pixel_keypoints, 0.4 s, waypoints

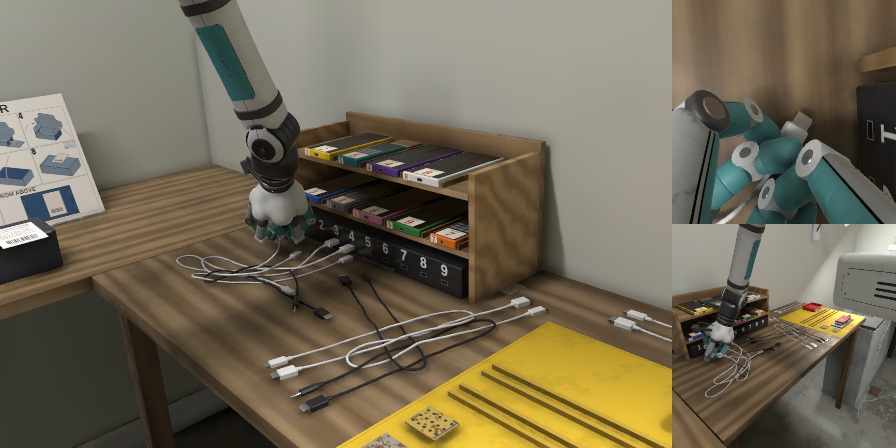R -102 30 1232, -1 68 73, 96 21 -19, 14, tips 0 -17 133, -21 7 91, 8 11 131, 14 0 115, 11 -11 115. Base. Camera 459, -7 -94 -34

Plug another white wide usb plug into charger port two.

R439451501439522497450525498t500504497i501500503m497494495r499494495l503505495 B500500500
